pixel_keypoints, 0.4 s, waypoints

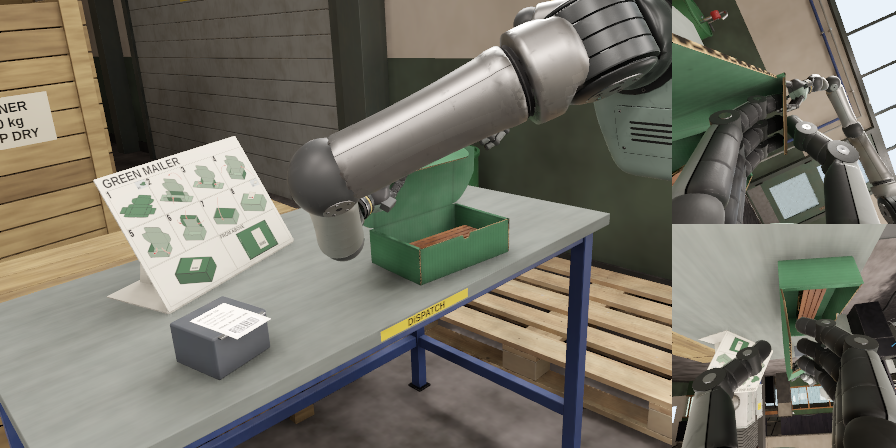R 338 -207 1474, -44 89 -11, 59 19 -79, 26, tips 0 -22 145, 23 21 146, 0 21 146, -23 21 147. L 122 -117 1287, 50 -50 71, 20 -73 -66, 0, tips 0 9 145, 23 -8 148, 0 -6 147, -23 -5 145. Base. Camera 541, -8 -94 -33

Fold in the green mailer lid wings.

R659306500631369502647371498t500500500i500500500m500500500r500500500 L530459505558410500555424504t500479488i500517492m500511494r500504499 B500500500
